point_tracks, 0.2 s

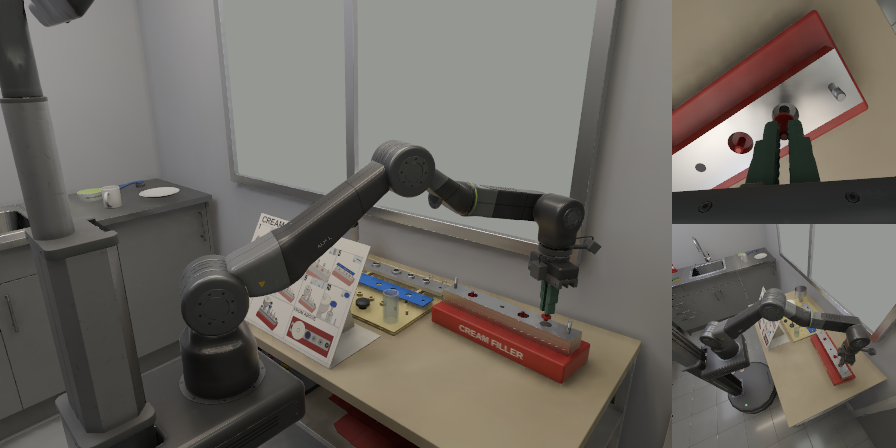R 484 190 1063, 2 95 31, 19 30 -93, 7. Base. Camera 665, -2 -95 -32
0: (552.9, 257.5, 1.026)
1: (542.9, 303.3, 1.076)
2: (550.2, 308.8, 1.051)
base: (0.000, 0.000, 0.000)

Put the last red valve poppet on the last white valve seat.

0: (552.3, 260.6, 1.027)
1: (543.3, 306.9, 1.074)
2: (548.6, 311.1, 1.055)
